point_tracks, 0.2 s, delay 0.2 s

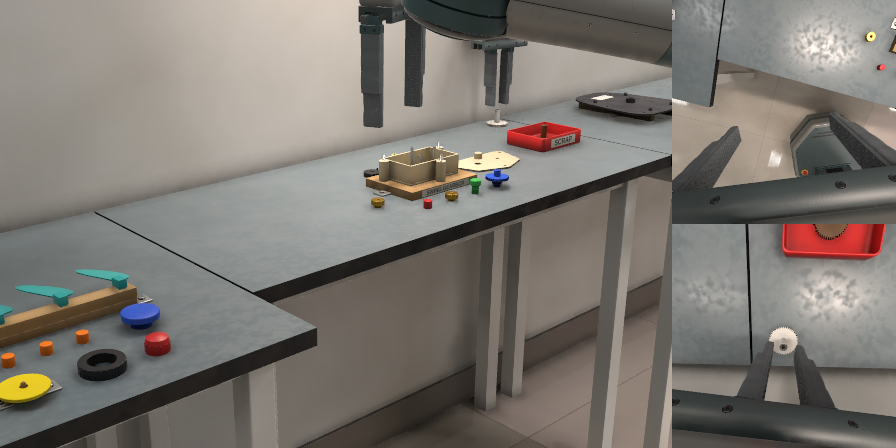R 368 -284 2105, 1 94 33, -83 19 -52, 30. L 78 -156 1235, 1 94 33, 44 -30 85, 128. Camera 491, -1 -94 -33
0: (498.4, 45.4, 2.065)
1: (504.2, 97.1, 2.118)
2: (487.8, 99.8, 2.092)
10: (394.2, 14.9, 1.196)
11: (413.6, 96.1, 1.298)
12: (370.9, 117.4, 1.172)

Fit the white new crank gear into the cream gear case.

0: (498.5, 55.6, 2.072)
1: (504.2, 106.9, 2.124)
2: (487.9, 109.7, 2.098)
10: (394.4, 14.9, 1.196)
11: (413.8, 96.0, 1.298)
12: (371.0, 117.4, 1.173)
